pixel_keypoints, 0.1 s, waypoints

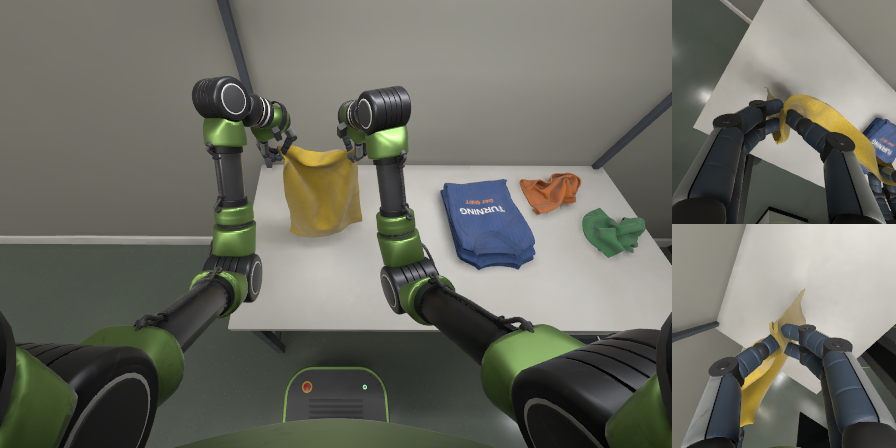R 43 -189 718, 0 30 95, 57 78 -25, 0, tips 0 -11 145, 12 6 146, -12 5 145. L -145 -190 717, 0 30 95, 87 -47 15, 0, tips 0 8 145, 12 -9 147, -12 -9 147. Base. Head 0 57. Camera 1739, 0 -54 -84

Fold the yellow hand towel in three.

R523333527516375522521383522t500529483i500478488m500480489 L429327513442373510438376511t500470482i500524487m500524488 B500500500 E498500
